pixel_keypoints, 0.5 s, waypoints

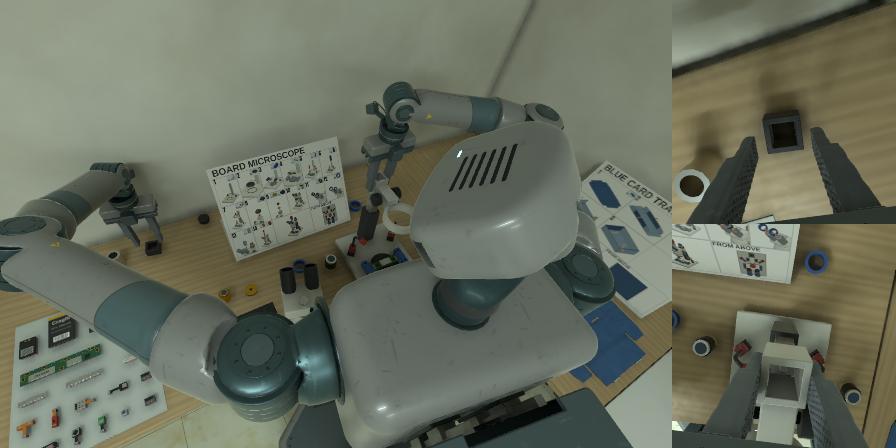R 118 -114 935, -10 60 80, 89 -30 34, 40. L -576 48 1009, -8 63 77, 95 -20 26, 53. Base. Camera 909, 8 -63 -77

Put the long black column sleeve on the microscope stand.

R548394508532446509547439505 L297484500 B500500500
